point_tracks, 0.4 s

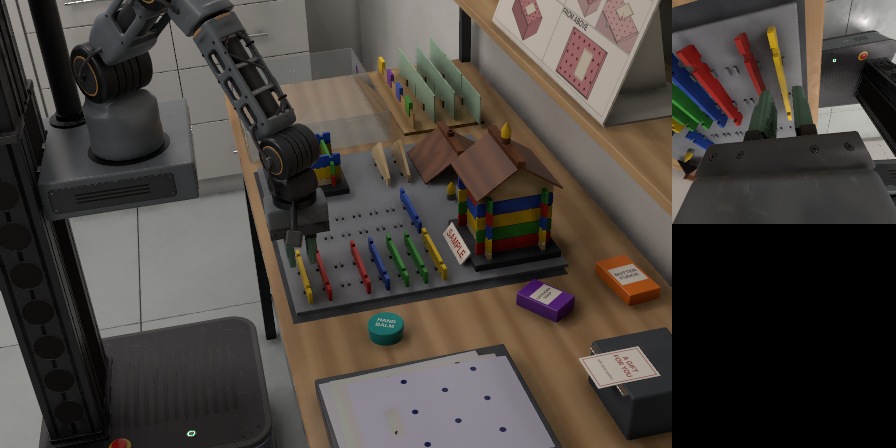R -57 49 1471, 7 84 53, -98 17 -14, 22. Base. Camera 890, -7 -84 -53
0: (292.8, 189.3, 1.407)
1: (312.6, 250.5, 1.474)
2: (287.2, 255.0, 1.468)
base: (0.000, 0.000, 0.000)

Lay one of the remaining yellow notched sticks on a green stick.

0: (293.2, 191.3, 1.410)
1: (313.1, 252.4, 1.477)
2: (287.7, 256.9, 1.471)
